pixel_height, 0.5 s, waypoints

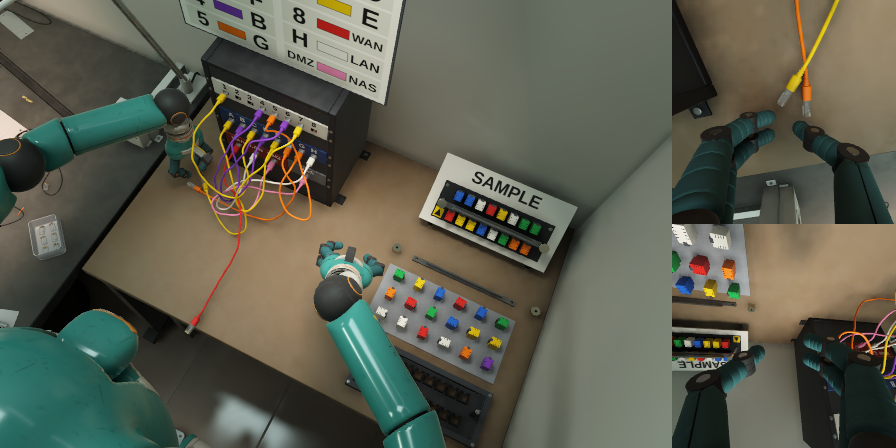R 63 975 401, 14 77 62, -97 -1 24, 42, tips 0 -30 146, 12 29 147, -12 29 147. L -301 1138 686, -2 100 0, -66 -1 -75, 19, tips 0 18 145, 12 -17 147, -12 -17 147. Base. Camera 1171, 3 90 43, 100 -3 0

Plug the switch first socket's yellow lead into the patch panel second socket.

R351255197500500500499t500500500i500500500m500500500 L197168033500501500501t500500500i500500500m500500500 B500500500
